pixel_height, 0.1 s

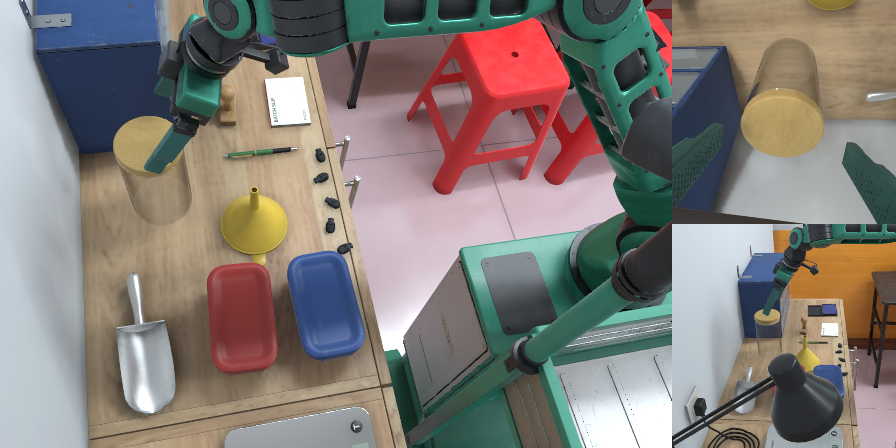R -162 768 529, -44 90 -1, 2 0 -100, 120. Camera 997, 10 89 45, 99 -12 0

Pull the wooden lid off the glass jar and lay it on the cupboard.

R158127225
